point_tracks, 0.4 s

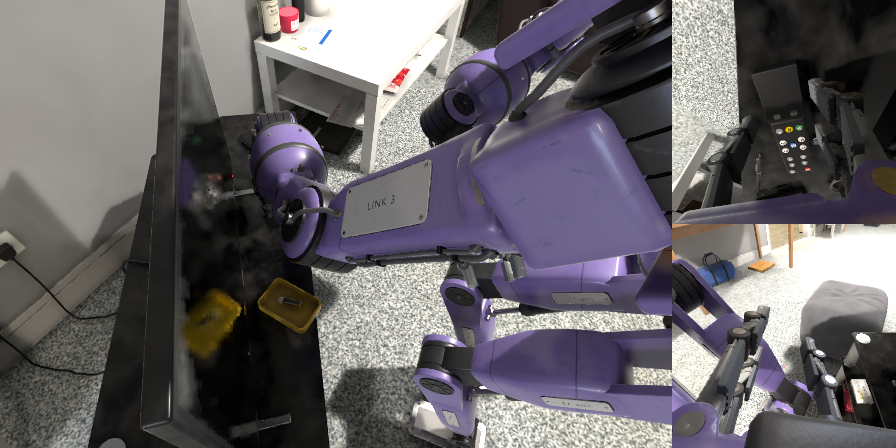R 220 64 564, 17 95 -27, -97 21 14, 46. L -139 -69 982, -10 45 89, -88 37 -29, 68. Camera 801, 1 -60 -80
0: (467.6, 190.2, 0.597)
1: (513.3, 263.7, 0.560)
2: (466.1, 272.7, 0.569)
10: (277.5, 167.5, 0.876)
11: (262.1, 201.5, 0.969)
12: (295.0, 189.1, 0.995)

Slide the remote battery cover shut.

0: (467.7, 190.2, 0.597)
1: (513.4, 263.7, 0.560)
2: (466.2, 272.7, 0.569)
10: (296.5, 151.1, 0.812)
11: (275.6, 184.2, 0.910)
12: (310.2, 171.5, 0.935)
